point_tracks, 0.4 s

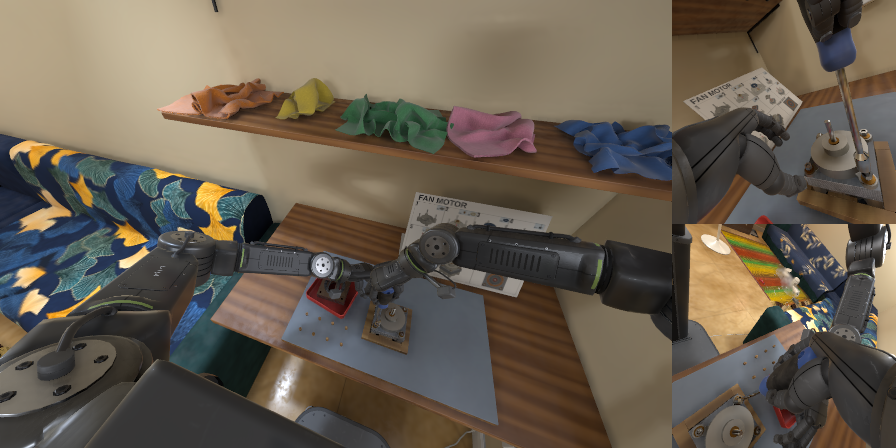R 113 177 535, 6 72 69, -100 6 3, 22, tips 13 21 104, 21 54 106, 6 55 105, -9 36 47, -18 35 43. L 113 198 670, 42 76 50, -87 49 -1, 49, tips 13 -8 104, 20 -70 106, 5 -70 105, -8 -34 55, -18 -33 50. Base. Camera 755, 0 -70 -71
0: (387.3, 267.6, 0.452)
1: (391.2, 296.7, 0.534)
2: (373.7, 297.6, 0.535)
3: (0.013, 0.021, 0.104)
4: (0.021, 0.054, 0.106)
5: (0.006, 0.055, 0.105)
6: (-0.009, 0.036, 0.047)
7: (-0.018, 0.035, 0.043)
10: (358.1, 262.5, 0.610)
11: (362.9, 295.0, 0.670)
12: (382.9, 283.6, 0.671)
13: (0.013, -0.008, 0.104)
14: (0.020, -0.070, 0.106)
15: (0.005, -0.070, 0.105)
16: (-0.008, -0.034, 0.055)
17: (-0.018, -0.033, 0.050)
base: (0.000, 0.000, 0.000)

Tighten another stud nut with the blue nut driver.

0: (386.8, 269.0, 0.448)
1: (385.9, 294.9, 0.537)
2: (377.0, 300.1, 0.529)
3: (0.014, 0.031, 0.102)
4: (0.019, 0.046, 0.104)
5: (0.006, 0.051, 0.104)
6: (-0.008, 0.036, 0.047)
10: (357.6, 262.3, 0.611)
11: (362.4, 294.8, 0.670)
12: (382.5, 283.3, 0.671)
13: (0.013, -0.009, 0.105)
